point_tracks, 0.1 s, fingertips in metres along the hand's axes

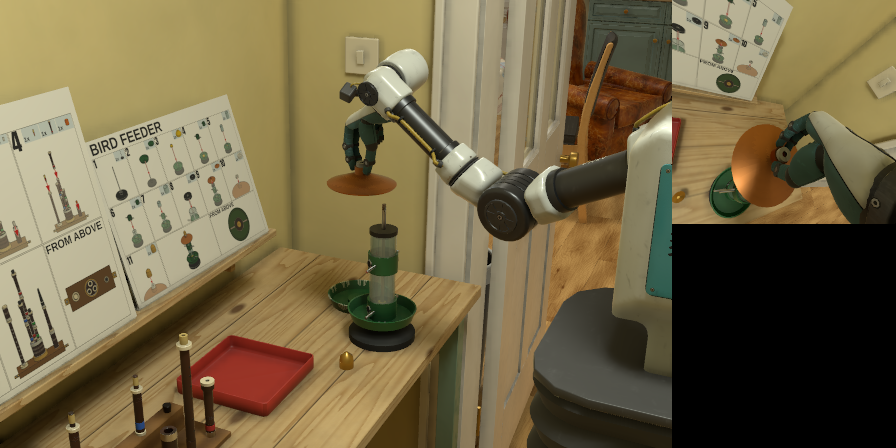R 49 -113 1675, -1 93 37, -51 -32 80, 20, tips 15 29 124, 23 64 125, 6 64 125, -10 42 56, -22 41 51. Base. Camera 1623, 0 -93 -36
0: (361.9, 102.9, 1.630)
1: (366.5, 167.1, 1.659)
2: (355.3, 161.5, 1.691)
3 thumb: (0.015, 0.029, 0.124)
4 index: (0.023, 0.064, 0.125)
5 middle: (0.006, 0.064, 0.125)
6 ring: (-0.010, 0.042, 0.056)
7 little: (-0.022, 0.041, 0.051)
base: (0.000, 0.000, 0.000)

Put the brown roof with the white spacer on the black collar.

0: (379.7, 106.2, 1.622)
1: (382.3, 169.8, 1.655)
2: (375.3, 166.3, 1.676)
3 thumb: (0.016, 0.040, 0.121)
4 index: (0.023, 0.059, 0.123)
5 middle: (0.006, 0.059, 0.123)
6 ring: (-0.011, 0.042, 0.056)
7 little: (-0.021, 0.041, 0.051)
